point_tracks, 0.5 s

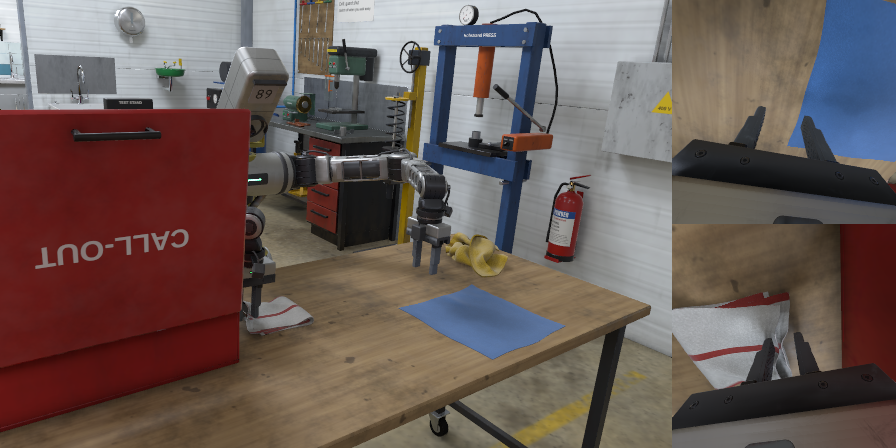R -198 199 1215, -8 96 27, -82 9 -57, 28. L 229 108 1409, -5 96 28, 57 26 -78, 51. Base. Camera 573, 5 -96 -28
0: (247.7, 261.5, 1.183)
1: (255.6, 310.3, 1.229)
2: (235.9, 314.3, 1.201)
10: (428.3, 220.2, 1.375)
11: (433.6, 269.3, 1.381)
12: (414.4, 260.6, 1.436)
base: (0.000, 0.000, 0.000)

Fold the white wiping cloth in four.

0: (246.6, 249.2, 1.173)
1: (253.6, 299.2, 1.218)
2: (233.7, 302.6, 1.190)
